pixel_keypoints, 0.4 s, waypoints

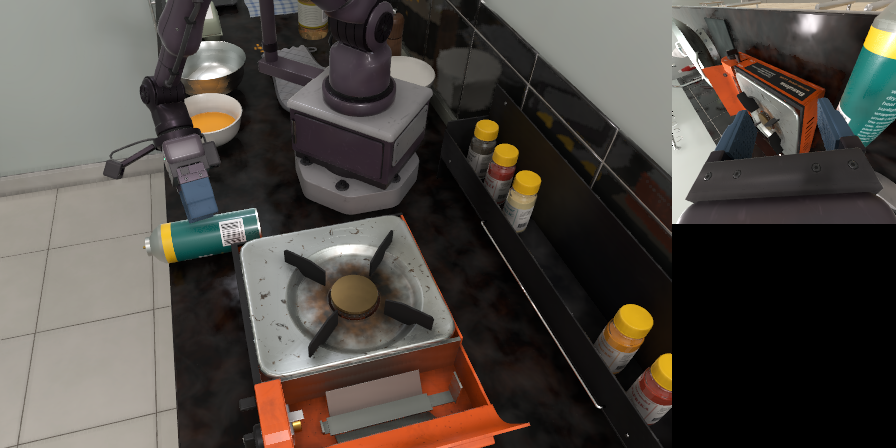R -200 -20 791, 30 95 3, -30 6 95, 76. Camera 1603, 0 -70 -71

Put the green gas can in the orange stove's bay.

R352350625364454629367457624
